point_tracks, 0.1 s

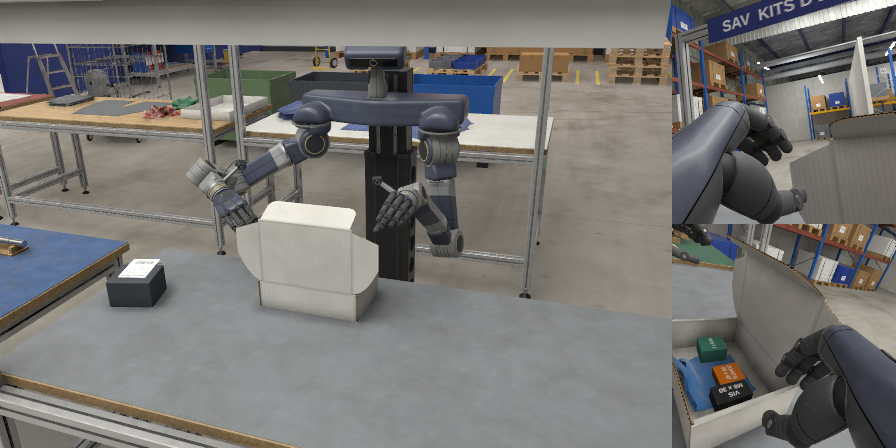R -218 18 1647, 53 83 17, 32 -2 -95, 36, tips 15 22 124, 21 73 126, 4 72 126, -13 73 121, -28 77 109. L 108 0 1499, -53 69 -49, -15 50 85, 36, tips 16 -21 124, 20 -73 126, 4 -72 125, -12 -73 121, -28 -75 109. Base. Camera 793, -3 -93 -37
0: (229.4, 192.6, 1.627)
1: (252.4, 229.7, 1.673)
2: (256.4, 229.6, 1.620)
3: (0.015, 0.022, 0.124)
4: (0.021, 0.073, 0.126)
5: (0.004, 0.072, 0.126)
6: (-0.013, 0.073, 0.121)
7: (-0.028, 0.077, 0.109)
10: (402.0, 190.6, 1.558)
11: (376.5, 228.5, 1.523)
12: (381.2, 217.1, 1.475)
13: (0.016, -0.021, 0.124)
14: (0.020, -0.073, 0.126)
15: (0.004, -0.072, 0.125)
16: (-0.012, -0.073, 0.121)
17: (-0.028, -0.075, 0.109)
base: (0.000, 0.000, 0.000)

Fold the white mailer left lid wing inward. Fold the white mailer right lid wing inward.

0: (223.3, 191.3, 1.626)
1: (249.8, 227.3, 1.667)
2: (250.4, 227.7, 1.611)
3: (0.015, 0.021, 0.125)
7: (-0.028, 0.075, 0.109)
10: (412.7, 190.4, 1.538)
11: (384.4, 228.4, 1.514)
12: (389.9, 219.5, 1.463)
13: (0.015, -0.022, 0.124)
14: (0.021, -0.073, 0.126)
16: (-0.012, -0.073, 0.122)
